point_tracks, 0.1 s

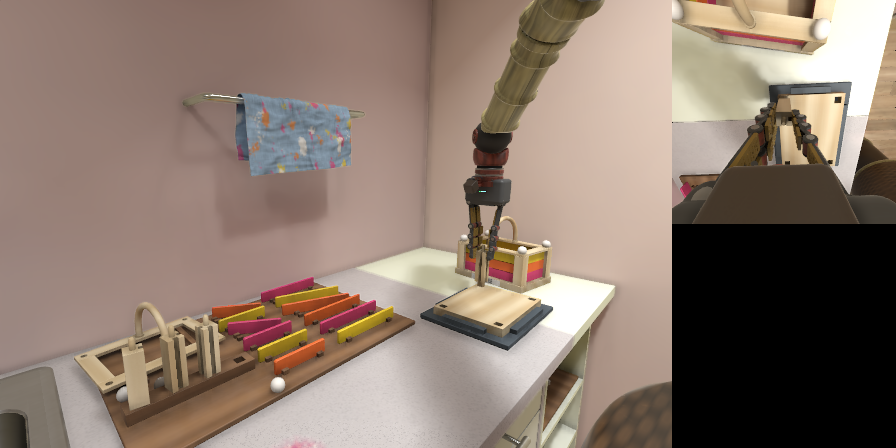R 367 66 878, 1 98 20, 67 14 -72, 23. Base. Camera 351, -1 -98 -18
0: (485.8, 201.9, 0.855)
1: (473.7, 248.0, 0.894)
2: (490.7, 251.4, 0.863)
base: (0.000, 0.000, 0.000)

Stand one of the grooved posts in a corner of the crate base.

0: (486.0, 205.6, 0.855)
1: (476.0, 252.0, 0.890)
2: (488.9, 254.6, 0.866)
